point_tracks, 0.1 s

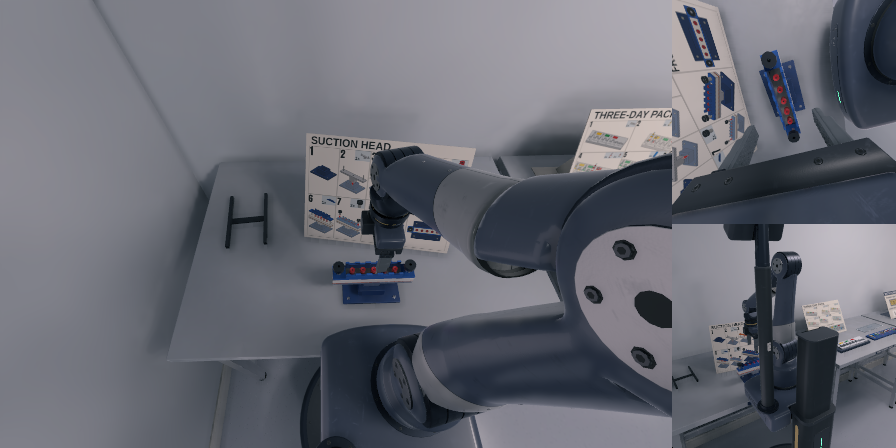R 91 49 605, -1 55 83, 3 83 -55, 80. Base. Head -2 56. Camera 744, 0 -56 -83
0: (387.2, 213.2, 0.505)
1: (375.6, 226.6, 0.632)
2: (381.1, 268.4, 0.577)
base: (0.000, 0.000, 0.000)
head: (-0.034, 0.978)

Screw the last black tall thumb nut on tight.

done
